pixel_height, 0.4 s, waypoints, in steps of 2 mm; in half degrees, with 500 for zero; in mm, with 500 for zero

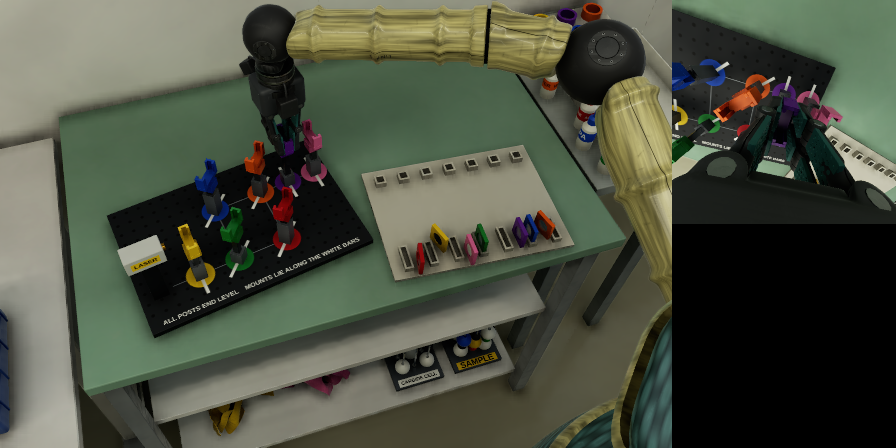R -106 904 841, 1 100 0, 88 -1 47, 17. Camera 1849, -1 81 58, 100 1 0

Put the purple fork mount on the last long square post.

R283140468500500500495
